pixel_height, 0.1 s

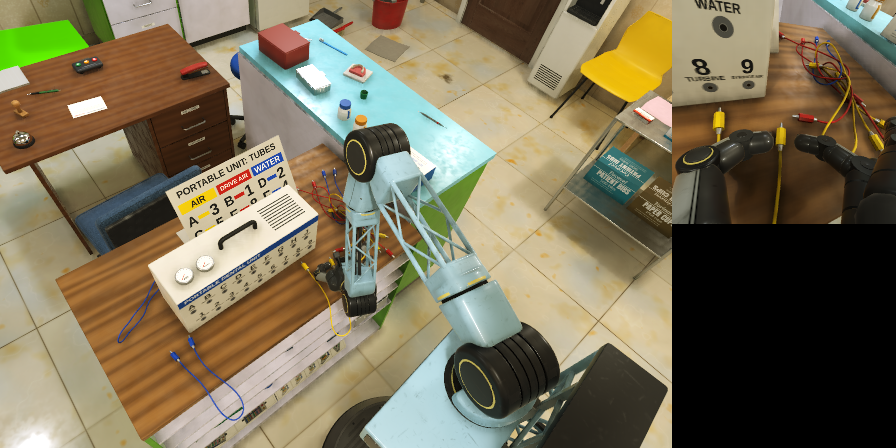R 113 1270 770, -21 57 80, 92 -16 36, 24, tips 0 -25 158, 30 125 156, 0 23 160, -30 123 159. Base. Camera 1303, 8 80 59, 100 -9 0

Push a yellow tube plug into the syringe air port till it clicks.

R332262018503500501499t500501500m500500500r500503497 B500500500
